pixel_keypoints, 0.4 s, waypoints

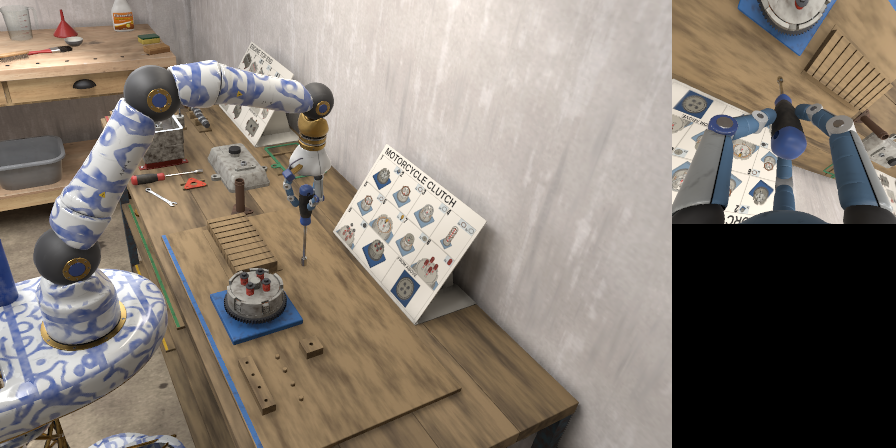R -68 -55 1280, -11 79 61, -51 -57 65, 27, tips 0 -18 145, 21 11 150, -20 12 150. Base. Camera 919, 7 -83 -56

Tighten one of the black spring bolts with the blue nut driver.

R464346456466426456458417450t500505498i491496497m510496496 B501500500
